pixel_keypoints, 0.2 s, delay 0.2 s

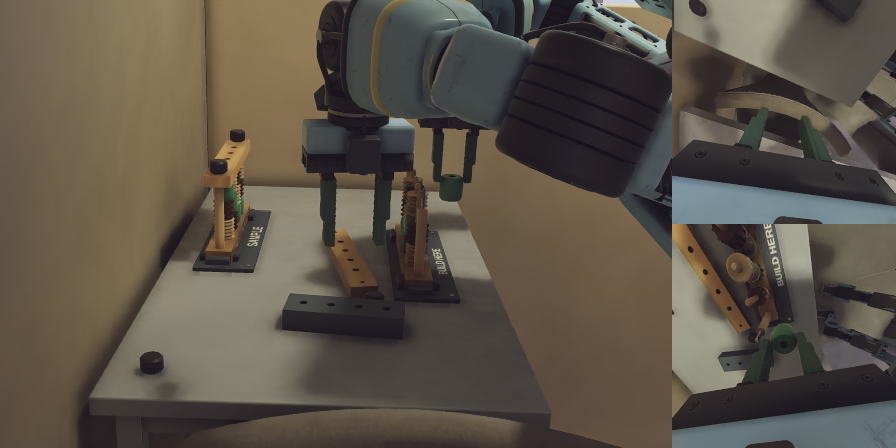R 176 -76 1233, -3 95 31, 100 3 0, 34. L 20 10 879, -3 95 31, 99 -2 16, 44. Base. Camera 504, 3 -95 -31

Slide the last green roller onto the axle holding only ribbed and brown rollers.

R593289536575403536601404536 L521347500 B500500500
